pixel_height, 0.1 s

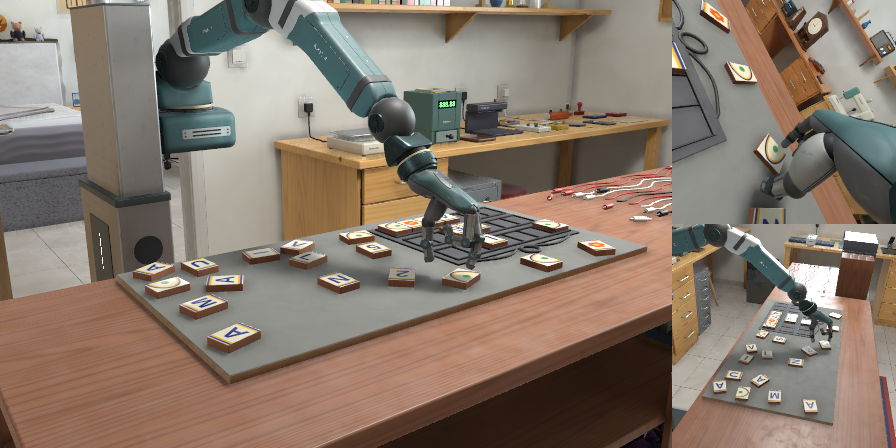R 176 334 1002, -7 98 -16, 83 -3 -56, 35, tips 15 12 124, 15 81 126, 6 44 74. Base. Camera 384, 0 27 96, 100 1 0

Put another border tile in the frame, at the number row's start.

R458259045510511496501t500500500i500501500m500500500 B500500500
